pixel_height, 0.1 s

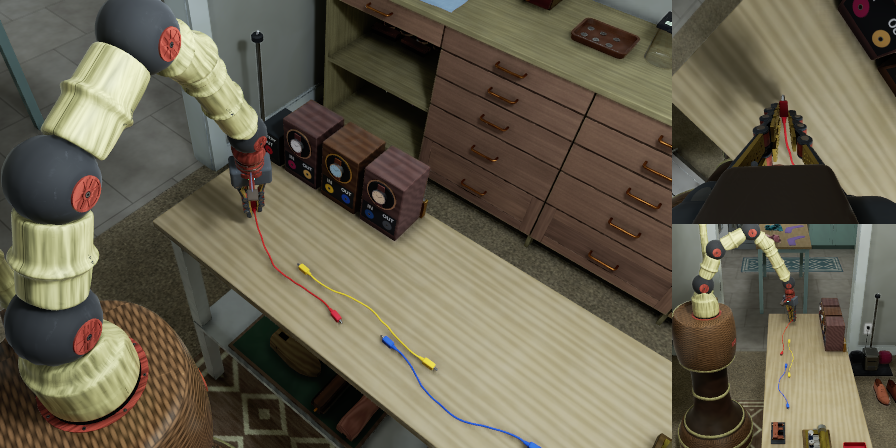R -159 1056 959, -3 98 17, 98 0 20, 13. Base. Camera 1127, 3 76 65, 100 -4 0

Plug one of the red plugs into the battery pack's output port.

R246192081500520500487 B500500500
